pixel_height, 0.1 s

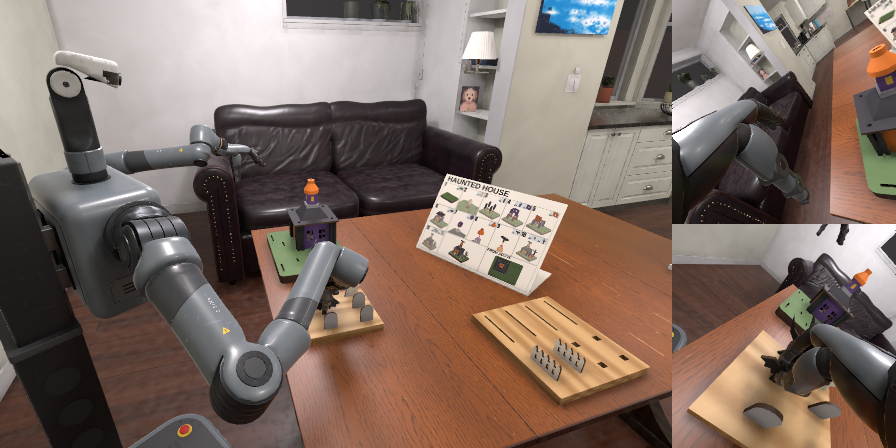R -28 617 821, -4 99 10, -38 -10 92, 0, tips 16 40 123, 24 55 124, 6 54 124, -13 40 64. L -320 400 1340, 23 94 25, -63 34 -69, 96, tips 17 13 122, 29 -106 123, 6 -107 125, -18 -107 121. Base. Camera 673, 0 42 91, 100 -1 0

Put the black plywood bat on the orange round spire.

R323302060t505532482i498480491m500483490r500500498
